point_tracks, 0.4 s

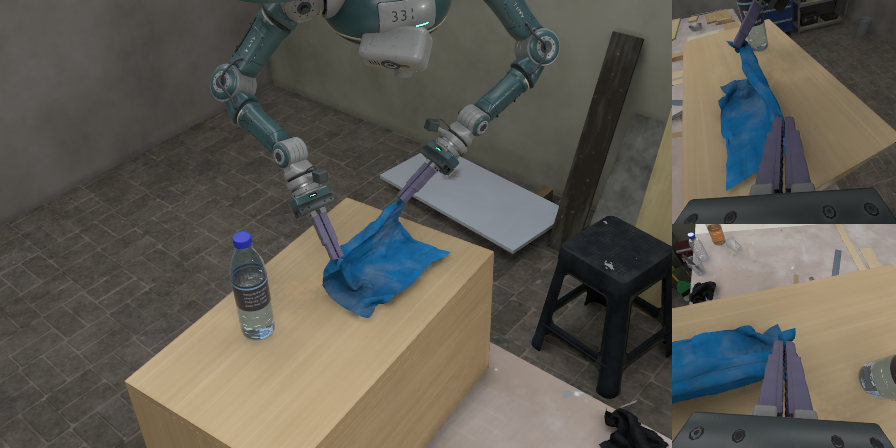R -1 61 1689, 41 91 -6, -85 36 -38, 2. L 152 -63 1838, -68 74 1, -51 -48 72, 2. Camera 1549, -8 -80 -59
0: (310.6, 199.8, 1.696)
1: (339.0, 250.7, 1.693)
2: (329.9, 254.8, 1.685)
10: (439.4, 155.5, 1.836)
11: (400.2, 192.7, 1.846)
12: (405.7, 197.2, 1.830)

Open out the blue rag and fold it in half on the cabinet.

0: (292.5, 197.6, 1.735)
1: (318.9, 248.2, 1.733)
2: (308.7, 252.3, 1.725)
10: (418.0, 155.3, 1.868)
11: (379.5, 191.7, 1.887)
12: (384.9, 196.8, 1.869)
